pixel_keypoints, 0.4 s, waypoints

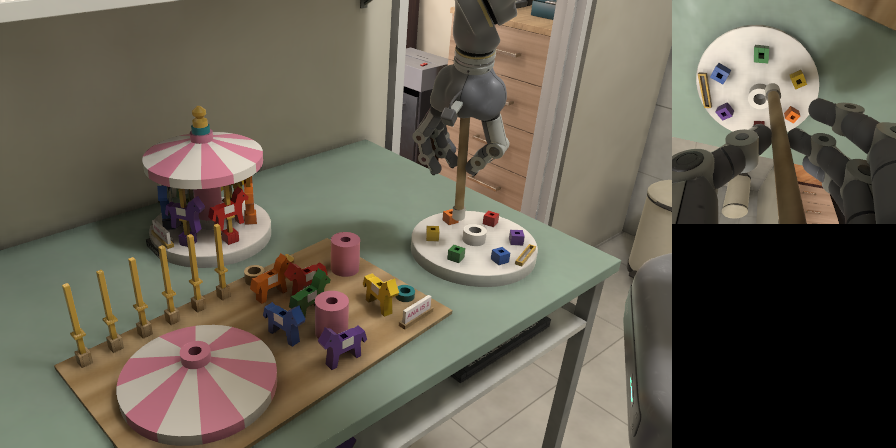R 210 -109 1076, 2 73 68, -85 -34 40, 12, tips 0 -23 175, 30 31 178, 0 12 176, -30 31 178. Base. Camera 635, 1 -87 -50

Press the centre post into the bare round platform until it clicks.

R652324524647415525637410521t500505499i500500500m500496499r500500500 B500500500
